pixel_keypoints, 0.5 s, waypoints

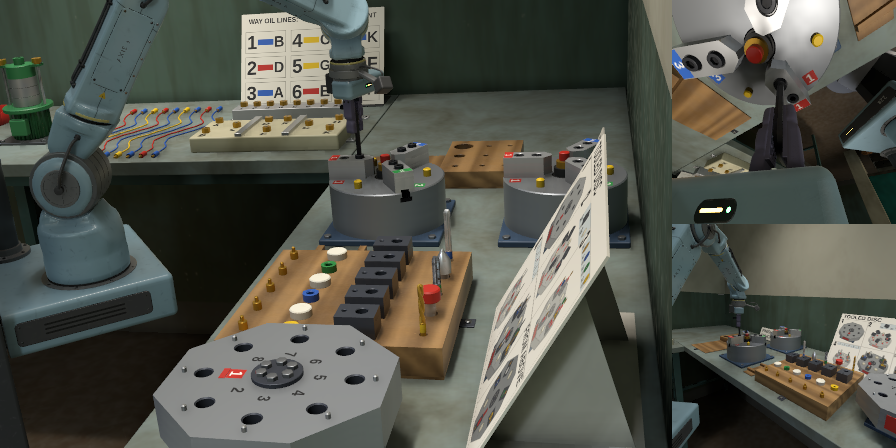R 31 -177 1728, 9 93 35, -62 33 -71, 7. Base. Camera 622, -9 -93 -35

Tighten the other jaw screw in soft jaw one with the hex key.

R511253500520350499513355502 B500500500
